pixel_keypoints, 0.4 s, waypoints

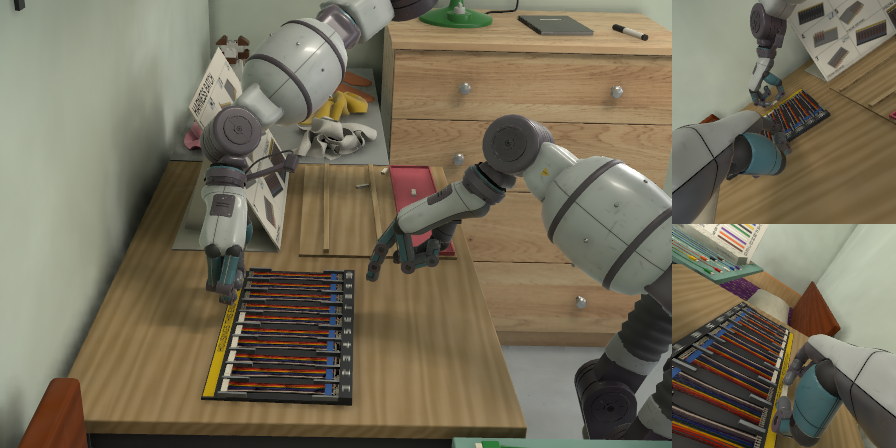R -163 112 1331, -2 93 38, -12 37 -92, 10, tips 25 35 133, 27 77 136, 9 55 82. L 133 85 1288, -1 91 41, 100 2 -2, 0, tips 44 -96 117, 40 -136 150, 7 -50 81. Base. Camera 697, 3 -91 -42

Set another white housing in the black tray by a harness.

R392502501396604497393612504t500504498i500497498m500500503 L590474500594584500580583500t501500500i500500500m500500500 B500499500
